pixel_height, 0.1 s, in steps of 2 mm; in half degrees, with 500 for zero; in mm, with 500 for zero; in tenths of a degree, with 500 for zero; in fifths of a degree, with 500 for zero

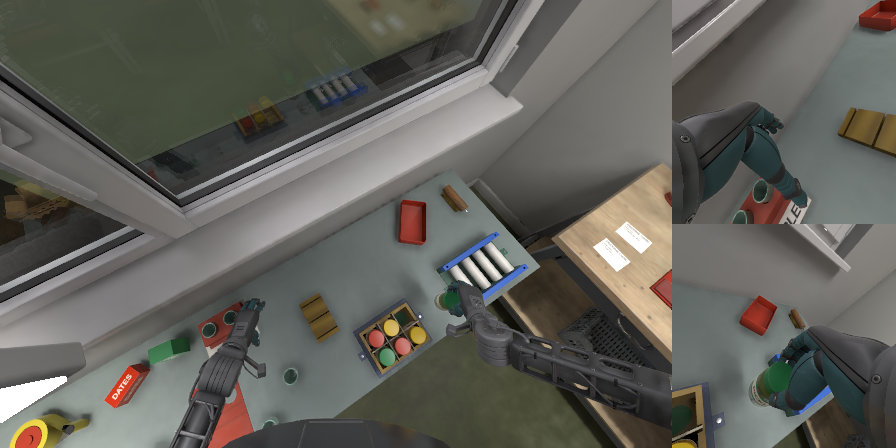R 367 797 54, 1 100 0, 25 0 97, 44, tips 15 14 124, 25 73 125, 7 74 125, -10 42 57. L -241 821 -15, 0 100 0, 0 0 -100, 96, tips 15 12 123, 21 -106 124, 4 -106 125, -13 -107 122. Base. Head 0 69. Camera 1774, 0 93 36, 100 0 0

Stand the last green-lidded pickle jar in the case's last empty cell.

R437306493500500500486t504536490i497481495m499483494r500500499 L258322476500500500500 B500500500
